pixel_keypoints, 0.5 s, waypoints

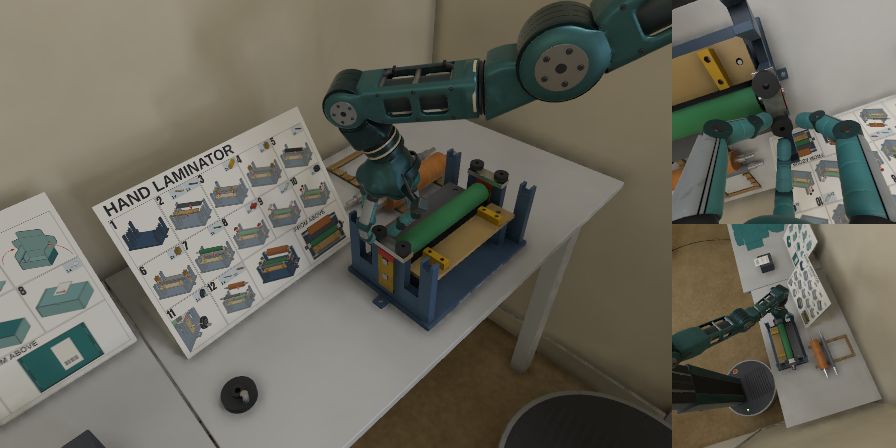R 73 6 801, -7 74 67, -99 -11 2, 33, tips 0 -25 152, 21 12 152, -21 12 153. Base. Camera 695, -7 -75 -66

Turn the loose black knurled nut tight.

R551421498553508498529500503t500504500i496498500m504497500 B500500500
